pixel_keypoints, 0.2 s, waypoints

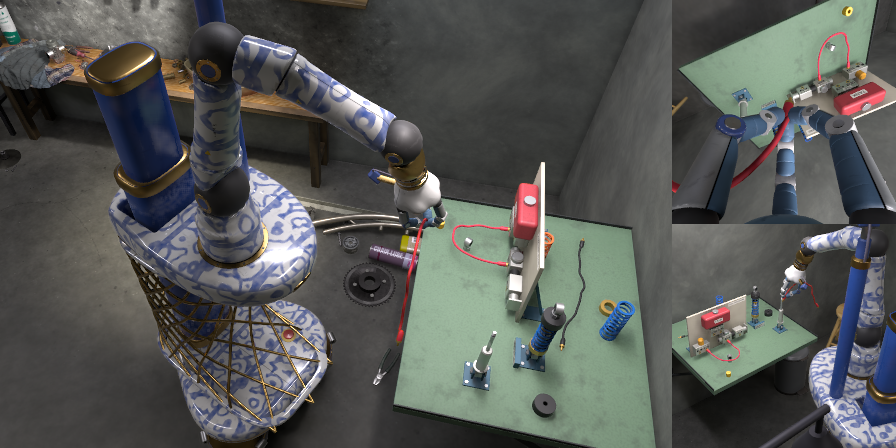R 182 -6 1190, 30 51 80, 84 -55 4, 3, tips 0 -8 146, 10 8 146, -5 6 146. Base. Camera 1923, 0 -64 -77

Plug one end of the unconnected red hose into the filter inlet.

R582403564590450564611436552t500523485i471481475m528482474 B500500499
